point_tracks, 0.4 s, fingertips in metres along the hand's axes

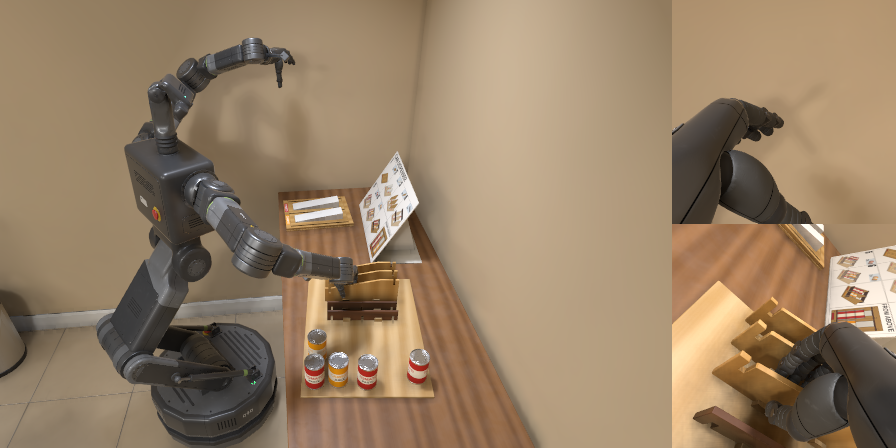R 22 218 1475, 12 77 63, -1 -63 78, 17, tips 15 31 124, 21 63 126, 4 63 125, -13 63 122, -28 66 109. L -188 -566 1688, 18 46 87, -34 86 -39, 96, tips 15 12 123, 21 -106 124, 4 -106 125, -13 -107 122, -28 -104 102. Base. Camera 1843, 1 -83 -56
0: (337.3, 263.2, 1.400)
1: (341.9, 293.6, 1.461)
2: (341.6, 285.2, 1.489)
3 thumb: (0.015, 0.031, 0.124)
4 index: (0.021, 0.063, 0.126)
5 middle: (0.004, 0.063, 0.125)
6 ring: (-0.013, 0.063, 0.122)
7 little: (-0.028, 0.066, 0.109)
10: (275.5, 46.5, 1.584)
11: (279.0, 83.6, 1.666)
12: (290.8, 61.0, 1.711)
13 thumb: (0.015, 0.012, 0.123)
14 index: (0.021, -0.106, 0.124)
15 middle: (0.004, -0.106, 0.125)
16 ring: (-0.013, -0.107, 0.122)
17 little: (-0.028, -0.104, 0.102)
base: (0.000, 0.000, 0.000)

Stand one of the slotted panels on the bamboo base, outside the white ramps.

0: (337.2, 263.2, 1.400)
1: (341.8, 292.2, 1.466)
2: (341.6, 286.5, 1.485)
3 thumb: (0.015, 0.036, 0.124)
4 index: (0.021, 0.055, 0.126)
5 middle: (0.004, 0.056, 0.126)
6 ring: (-0.013, 0.055, 0.122)
7 little: (-0.028, 0.059, 0.109)
10: (275.4, 46.5, 1.584)
11: (278.9, 83.6, 1.666)
12: (290.7, 61.0, 1.711)
